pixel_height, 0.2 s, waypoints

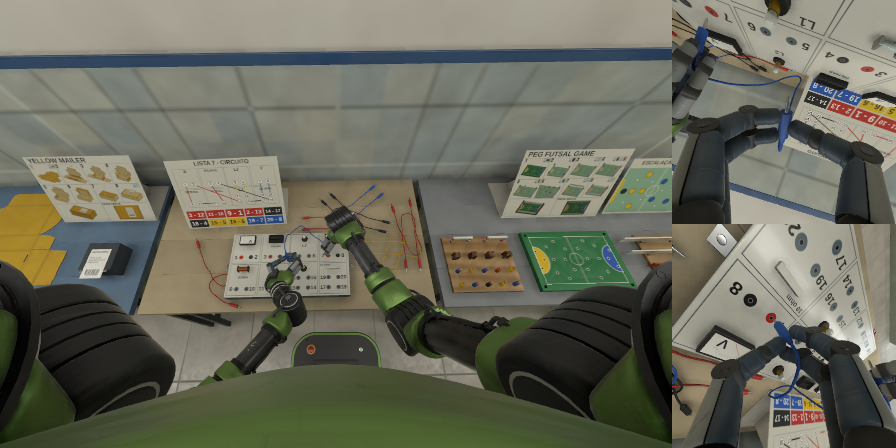R -30 907 379, -36 91 -20, -52 -37 -77, 0, tips 0 -6 143, 12 14 148, -12 0 143. L -169 862 329, 10 43 90, -97 25 -1, 6, tips 0 12 129, 12 -11 130, -12 -12 131. Base. Head 0 62. Camera 1004, 0 88 47, 100 0 0

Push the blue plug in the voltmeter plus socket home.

R327249074501500501500t500509495i500485494m500499500 L287255143500500501494t500495497i500504498m500504497 B500500500
